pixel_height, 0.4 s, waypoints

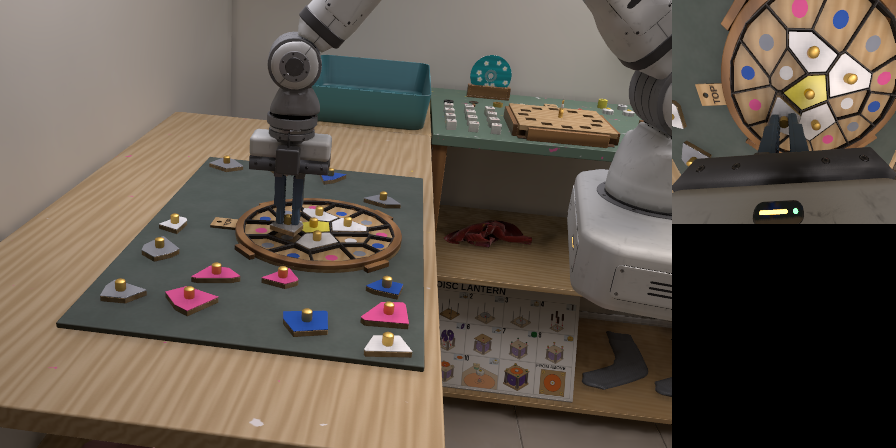R -43 397 958, 0 100 0, 100 0 -6, 11. Camera 447, 3 39 92, 100 -7 0

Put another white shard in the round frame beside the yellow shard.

R287217045500500500489
